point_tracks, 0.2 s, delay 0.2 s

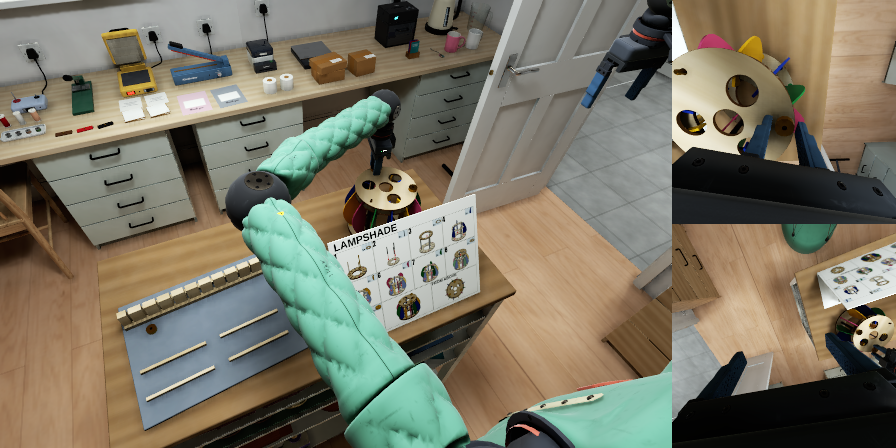R 588 -271 830, -3 65 76, -95 21 -23, 110. L 120 -175 1185, -3 65 76, -16 -75 64, 33. Base. Camera 970, 3 -65 -76
0: (645.8, 39.4, 0.739)
1: (633.5, 91.9, 0.844)
2: (585.4, 100.4, 0.815)
10: (379.0, 133.4, 1.094)
11: (372.4, 160.2, 1.202)
12: (376.2, 171.6, 1.168)
base: (0.000, 0.000, 0.000)

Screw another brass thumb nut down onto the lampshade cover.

0: (645.9, 39.0, 0.738)
1: (633.6, 91.5, 0.844)
2: (585.5, 100.1, 0.815)
10: (378.9, 133.1, 1.093)
11: (366.4, 162.6, 1.192)
12: (382.0, 168.7, 1.176)
